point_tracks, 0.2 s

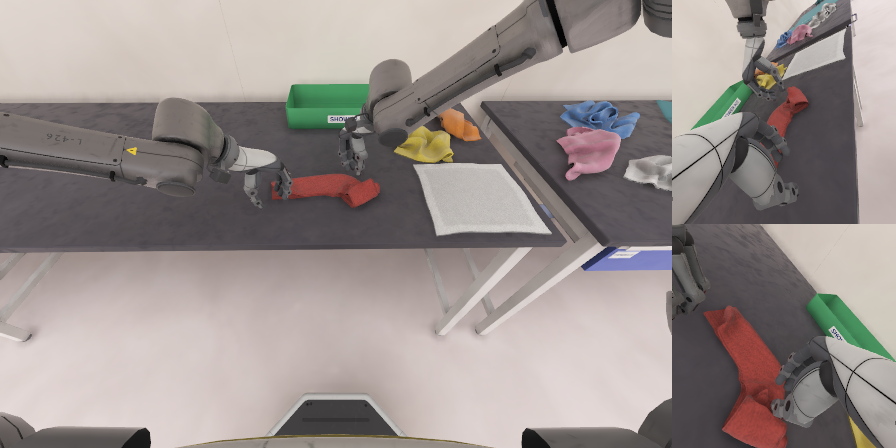R 47 -147 664, 8 74 66, -50 -55 67, 20, tips 16 32 134, 25 69 135, 7 69 135, -12 69 132. L -150 -60 594, 1 66 75, -74 51 -44, 40, tips 14 -23 134, 25 -79 135, 6 -79 135, -11 -79 132. Base. Head 0 49. Camera 481, 0 -66 -75
0: (351.2, 121.4, 0.584)
1: (357.1, 170.5, 0.651)
2: (348.7, 164.4, 0.678)
3: (0.016, 0.032, 0.134)
4: (0.025, 0.069, 0.135)
5: (0.007, 0.069, 0.135)
6: (-0.012, 0.069, 0.132)
10: (259.9, 153.6, 0.504)
11: (260.5, 203.7, 0.581)
12: (282.2, 191.9, 0.607)
13: (0.014, -0.023, 0.134)
14: (0.025, -0.079, 0.135)
15: (0.006, -0.079, 0.135)
16: (-0.011, -0.079, 0.132)
base: (0.000, 0.000, 0.000)
head: (0.001, 0.850)

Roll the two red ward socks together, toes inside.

0: (358.3, 126.0, 0.566)
1: (360.0, 174.1, 0.643)
2: (350.9, 166.3, 0.666)
3: (0.015, 0.032, 0.135)
4: (0.025, 0.069, 0.136)
5: (0.007, 0.069, 0.136)
10: (260.1, 153.5, 0.504)
11: (260.6, 203.6, 0.581)
12: (282.3, 191.8, 0.607)
13: (0.014, -0.022, 0.134)
16: (-0.011, -0.080, 0.132)
head: (0.002, 0.849)
